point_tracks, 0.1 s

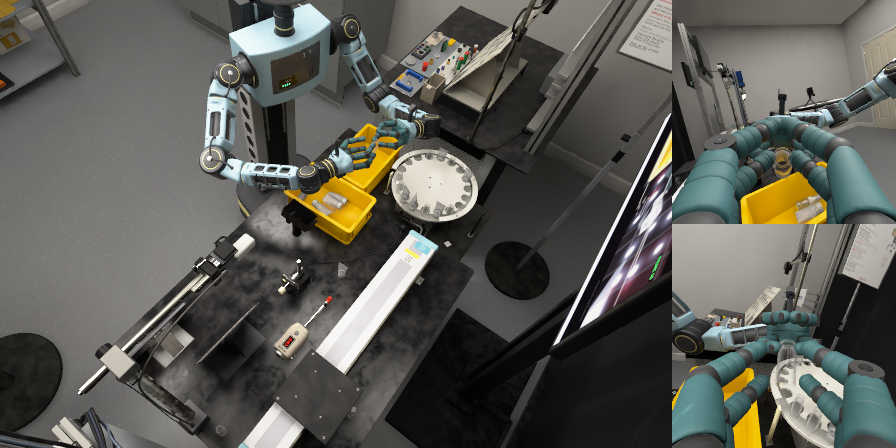R 97 -238 1397, 80 -48 36, 59 54 -60, 30, tips 18 -23 131, 19 23 131, -19 23 131, -19 -23 131. L 136 -273 1397, -82 26 -50, -55 -59 59, 0, tips 19 4 131, 19 -9 131, -19 -16 131, -19 13 131. Base. Camera 2110, 5 -53 -85
0: (335.3, 163.6, 1.354)
1: (361.0, 143.3, 1.412)
2: (371.2, 150.3, 1.382)
3: (0.018, -0.023, 0.131)
4: (0.019, 0.023, 0.131)
5: (-0.019, 0.023, 0.131)
6: (-0.019, -0.023, 0.131)
10: (407.2, 129.5, 1.458)
11: (376.7, 133.9, 1.403)
12: (380.6, 136.9, 1.391)
13: (0.019, 0.004, 0.131)
14: (0.019, -0.009, 0.131)
15: (-0.019, -0.016, 0.131)
16: (-0.019, 0.013, 0.131)
base: (0.000, 0.000, 0.000)

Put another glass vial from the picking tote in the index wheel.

0: (326.8, 167.0, 1.341)
1: (352.4, 148.6, 1.407)
2: (362.9, 154.8, 1.375)
4: (0.019, 0.024, 0.131)
10: (413.9, 125.5, 1.454)
11: (384.7, 132.9, 1.398)
12: (388.9, 135.9, 1.388)
13: (0.019, 0.002, 0.130)
14: (0.019, -0.004, 0.129)
15: (-0.019, -0.011, 0.129)
16: (-0.019, 0.008, 0.130)
